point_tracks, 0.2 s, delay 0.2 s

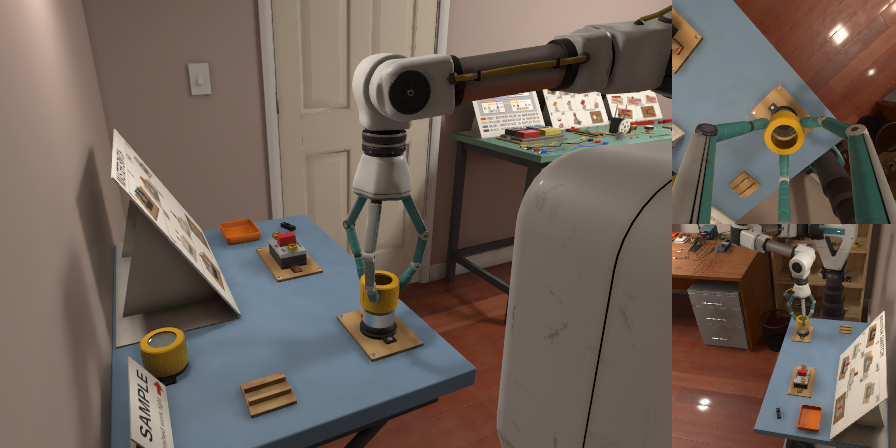R 66 91 686, 1 93 37, 66 27 -70, 53, tips 0 -32 199, 29 17 199, -29 17 199. Base. Camera 427, -1 -93 -37
0: (380.8, 208.7, 0.642)
1: (361.7, 274.2, 0.711)
2: (396.5, 291.8, 0.660)
3: (0.000, -0.032, 0.199)
4: (0.029, 0.017, 0.199)
5: (-0.029, 0.017, 0.199)
base: (0.000, 0.000, 0.000)

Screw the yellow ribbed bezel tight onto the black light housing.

0: (380.4, 222.8, 0.650)
1: (364.8, 287.9, 0.715)
2: (392.1, 302.5, 0.674)
3: (0.000, -0.022, 0.197)
4: (0.015, 0.008, 0.196)
5: (-0.015, 0.009, 0.196)
